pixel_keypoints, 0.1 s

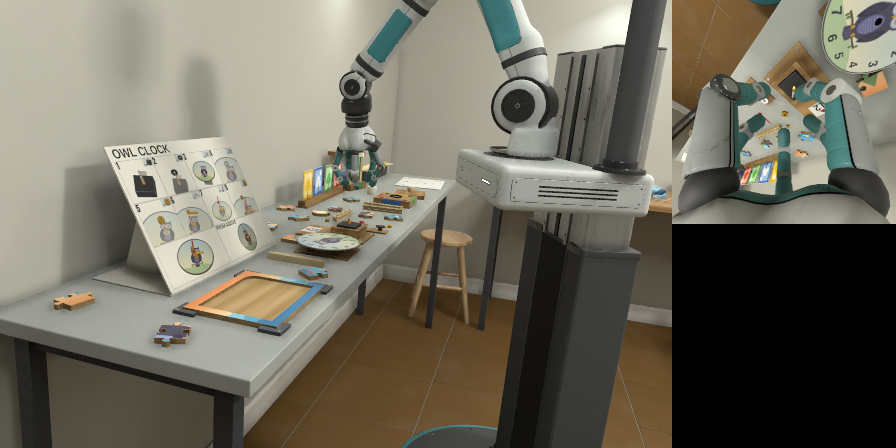R 61 -117 1462, 5 91 41, -88 -16 45, 56, tips 0 -39 146, 32 -11 146, 20 28 146, -20 28 146, -32 -11 146. Base. Camera 388, 6 -97 -23

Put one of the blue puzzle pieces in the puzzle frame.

R513366477526438470502429483t500501501i503499500m501502501r499502501l497499500
